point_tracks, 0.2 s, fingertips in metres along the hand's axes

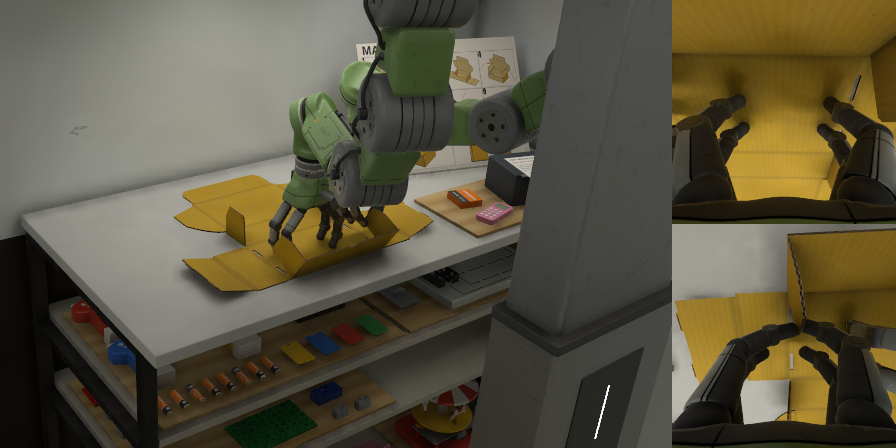R 61 -17 1769, 6 95 31, -78 24 -59, 1, tips 18 8 138, 18 25 146, -18 26 147, -18 -27 146. L -57 38 1700, -8 88 46, -77 24 -59, 86, tips 18 51 146, 18 -51 146, -18 -51 146, -18 50 147. Base. Camera 826, 8 -89 -45
0: (363.6, 154.2, 1.732)
1: (370.8, 213.2, 1.775)
2: (362.5, 215.7, 1.763)
3 thumb: (0.018, 0.008, 0.138)
4 index: (0.018, 0.025, 0.146)
5 middle: (-0.018, 0.026, 0.147)
6 ring: (-0.018, -0.027, 0.146)
10: (308.9, 185.6, 1.644)
11: (281.6, 250.9, 1.669)
12: (326.5, 236.7, 1.731)
13 thumb: (0.018, 0.051, 0.146)
14 index: (0.018, -0.051, 0.146)
15 middle: (-0.018, -0.051, 0.146)
16 ring: (-0.018, 0.050, 0.147)
base: (0.000, 0.000, 0.000)

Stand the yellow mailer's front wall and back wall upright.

0: (363.1, 154.5, 1.734)
1: (374.8, 212.0, 1.783)
2: (357.5, 217.3, 1.757)
3 thumb: (0.018, -0.014, 0.144)
4 index: (0.018, 0.035, 0.147)
5 middle: (-0.018, 0.034, 0.147)
6 ring: (-0.018, -0.036, 0.146)
10: (308.6, 194.5, 1.649)
11: (280.2, 260.0, 1.671)
12: (327.7, 245.3, 1.736)
14 index: (0.018, -0.055, 0.147)
16 ring: (-0.018, 0.050, 0.148)
